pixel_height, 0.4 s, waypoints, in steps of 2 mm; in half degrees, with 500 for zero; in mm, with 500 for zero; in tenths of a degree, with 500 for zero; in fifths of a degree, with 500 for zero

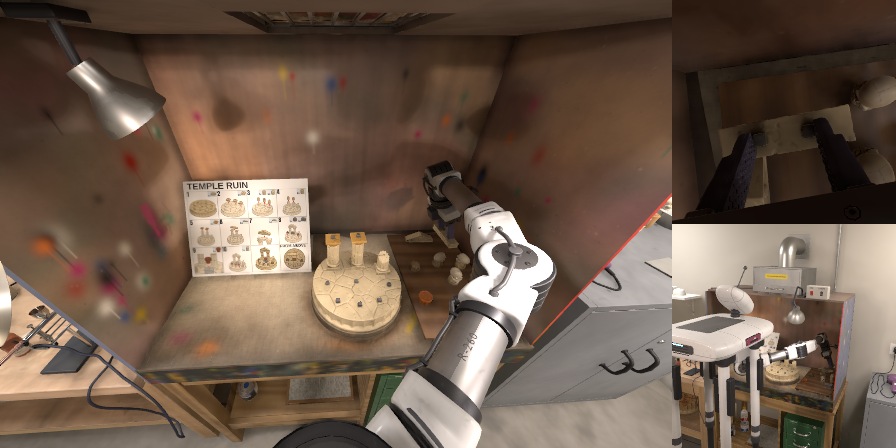R 372 468 600, 37 93 7, 15 1 -99, 49. Base. Head -2 36. Camera 1433, 0 59 80, 100 0 0

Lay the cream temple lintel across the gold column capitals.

R429221511499456501490 B500500500
